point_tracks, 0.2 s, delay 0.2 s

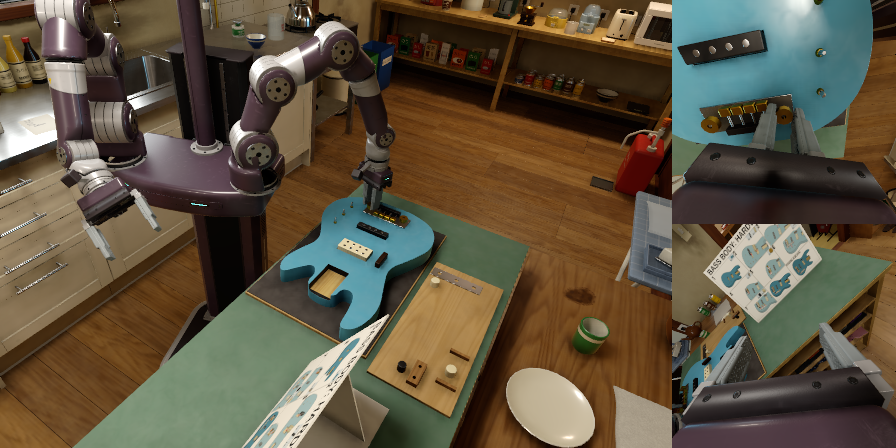R -412 31 885, 58 80 -16, -81 55 -19, 94. L 105 -65 1311, -7 79 61, -62 -51 60, 24. Base. Camera 1684, 6 -79 -61
0: (101.6, 191.6, 0.905)
1: (156.0, 222.8, 0.896)
2: (105.2, 254.3, 0.875)
10: (375.1, 166.3, 1.238)
11: (365.3, 197.8, 1.324)
12: (375.2, 204.9, 1.298)
base: (0.000, 0.000, 0.000)

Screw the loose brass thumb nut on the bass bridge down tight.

0: (101.6, 191.6, 0.905)
1: (156.0, 222.9, 0.896)
2: (105.2, 254.4, 0.875)
10: (375.6, 166.4, 1.238)
11: (370.1, 198.0, 1.325)
12: (370.5, 205.0, 1.296)
